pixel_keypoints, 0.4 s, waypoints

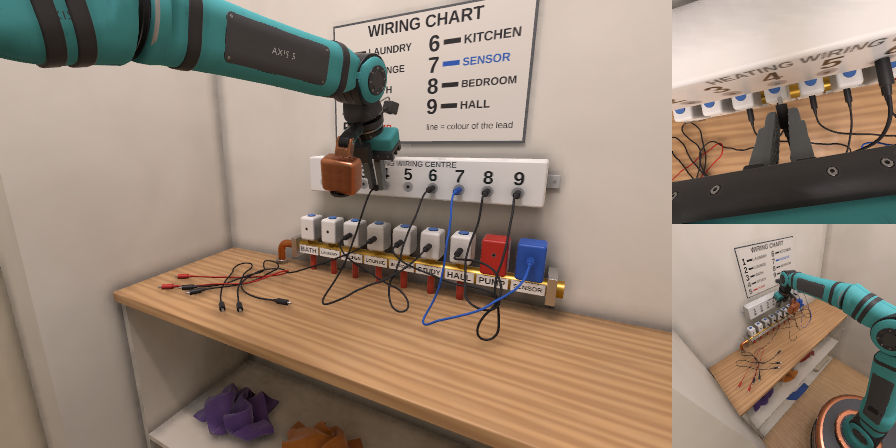R 88 -88 782, 23 75 62, 87 14 -48, 12. Camera 366, -2 -97 -25

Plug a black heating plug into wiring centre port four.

R531363505537438502546438509
